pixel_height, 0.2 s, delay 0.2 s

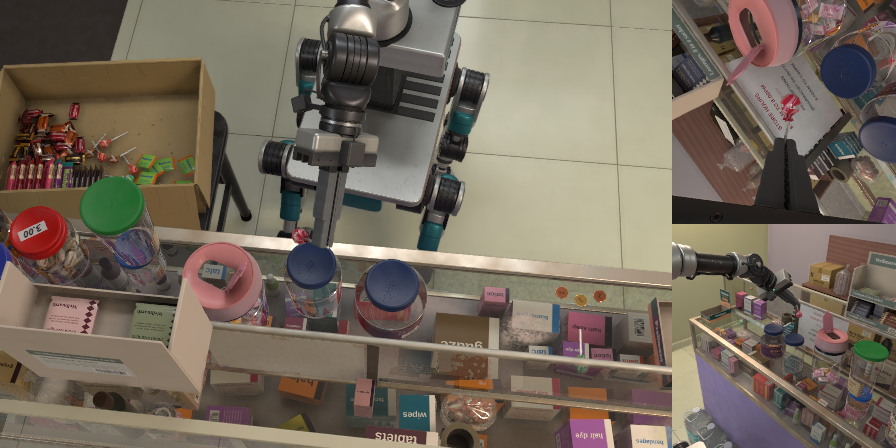R -55 1103 507, -17 61 -77, 72 61 32, 2. Camera 1411, -3 90 43, 100 3 0

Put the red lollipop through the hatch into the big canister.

R264226327477526476498
